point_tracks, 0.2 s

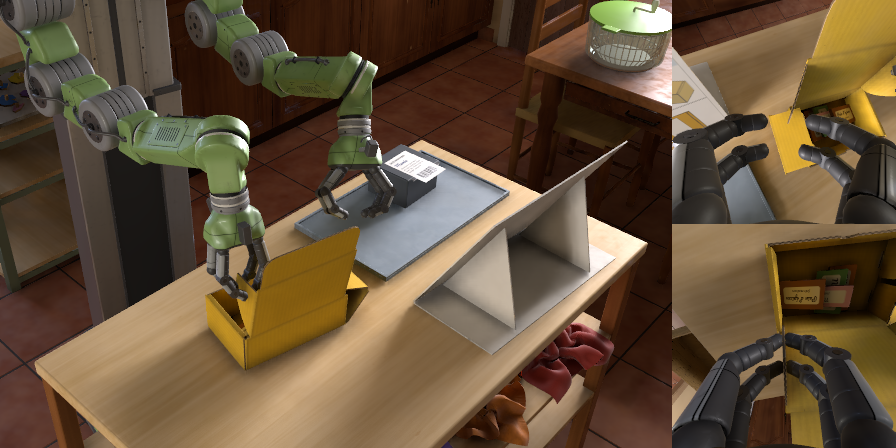R -155 104 1383, 7 89 46, 85 -29 44, 0, tips 17 -7 146, 18 7 146, -18 8 146, -18 -7 146. L 36 -8 1502, 2 100 3, -95 3 -32, 37, tips 18 29 132, 18 -24 131, -18 -24 131, -18 24 131. Base. Camera 1068, 3 -81 -59
0: (232.2, 221.7, 1.328)
1: (235.7, 288.1, 1.379)
2: (246.6, 284.2, 1.387)
3: (0.017, -0.007, 0.146)
4: (0.018, 0.007, 0.146)
5: (-0.018, 0.008, 0.146)
6: (-0.018, -0.007, 0.146)
10: (353.8, 151.4, 1.498)
11: (340.2, 218.9, 1.493)
12: (370.1, 218.0, 1.511)
13: (0.018, 0.029, 0.132)
14: (0.018, -0.024, 0.131)
15: (-0.018, -0.024, 0.131)
16: (-0.018, 0.024, 0.131)
base: (0.000, 0.000, 0.000)

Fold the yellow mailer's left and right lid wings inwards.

0: (232.2, 221.6, 1.328)
1: (235.7, 287.9, 1.379)
2: (246.6, 284.0, 1.388)
3: (0.018, 0.006, 0.140)
4: (0.019, -0.009, 0.137)
5: (-0.017, -0.005, 0.141)
6: (-0.017, 0.004, 0.142)
10: (350.5, 152.8, 1.491)
11: (338.7, 220.9, 1.489)
12: (366.8, 219.6, 1.502)
13: (0.018, 0.026, 0.132)
14: (0.018, -0.023, 0.131)
16: (-0.018, 0.023, 0.131)
